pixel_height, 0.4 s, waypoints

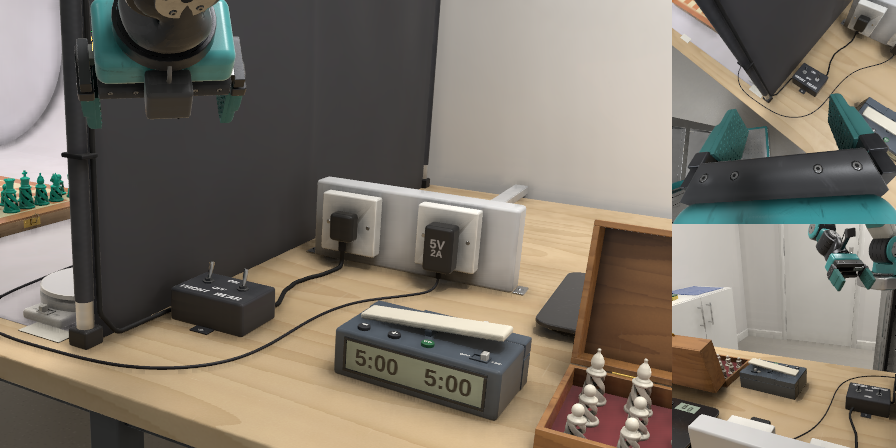R -141 70 627, -21 57 80, 96 -5 29, 94. Camera 344, 1 26 97, 100 -4 0

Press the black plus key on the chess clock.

R167104269498499497459
